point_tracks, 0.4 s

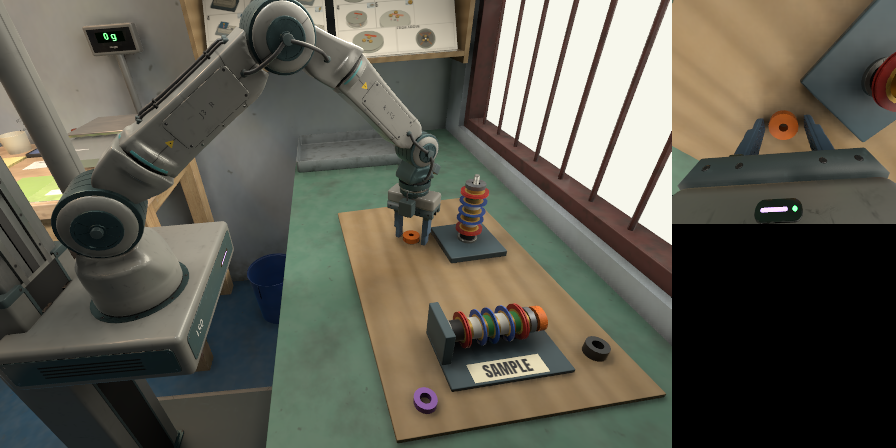R 184 28 851, 7 84 54, 81 27 -52, 56. Base. Camera 521, -7 -84 -54
0: (413.1, 190.5, 0.786)
1: (396.6, 230.0, 0.871)
2: (425.4, 238.9, 0.831)
base: (0.000, 0.000, 0.000)

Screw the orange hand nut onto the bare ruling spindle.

0: (413.1, 191.1, 0.787)
1: (404.0, 232.7, 0.861)
2: (417.6, 236.9, 0.842)
